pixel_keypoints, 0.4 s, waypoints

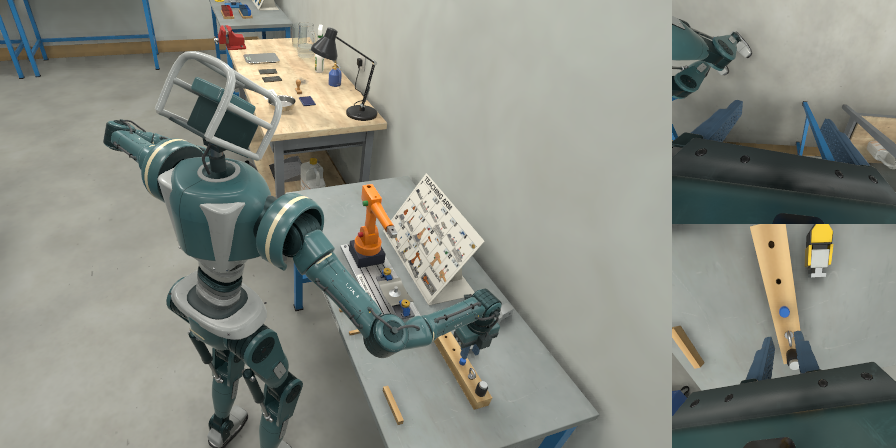R 380 364 1294, 0 77 64, 94 -22 27, 29. L -427 -63 1699, -4 78 62, -16 -62 77, 110. Base. Camera 1956, 5 -78 -62

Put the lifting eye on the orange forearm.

R649670498632713496646706497 L382433500 B500500500
